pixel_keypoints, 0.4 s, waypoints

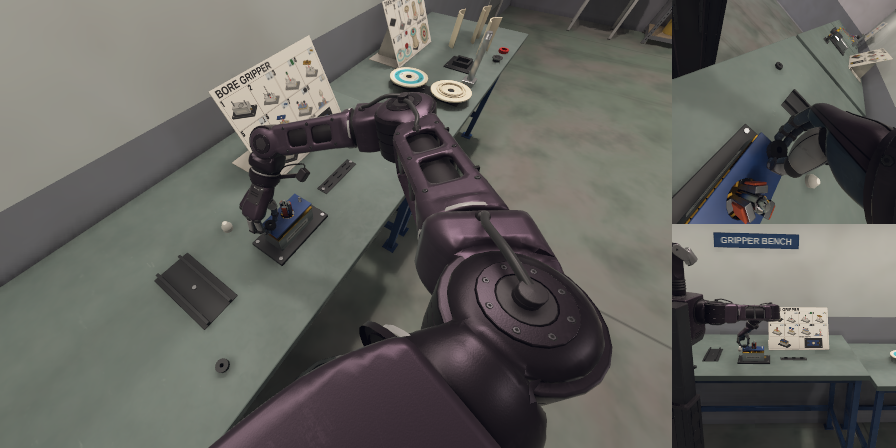R -162 1 620, 5 48 87, -54 75 -38, 23, tips 13 20 105, 20 55 106, 6 55 105, -8 34 55, -18 33 50. Base. Camera 617, 0 -56 -83

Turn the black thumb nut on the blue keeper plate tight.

R414451511438496490427501515t501511497i499493498m499495498r500500500l500500500 B500500500
